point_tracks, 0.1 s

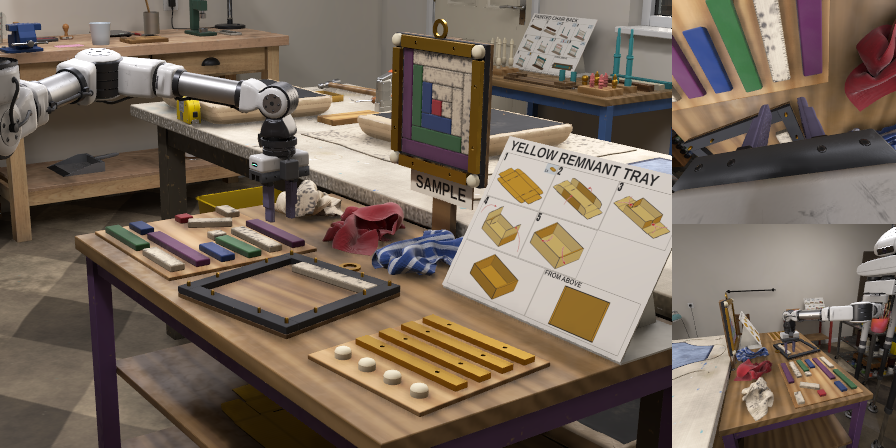R -109 -20 2037, 0 96 28, 80 -17 57, 38. Base. Camera 642, 0 -96 -28
0: (278.2, 152.8, 2.003)
1: (267.1, 215.1, 2.020)
2: (291.5, 210.3, 2.053)
base: (0.000, 0.000, 0.000)

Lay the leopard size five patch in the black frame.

0: (265.8, 152.9, 2.044)
1: (254.5, 213.8, 2.062)
2: (279.1, 209.4, 2.093)
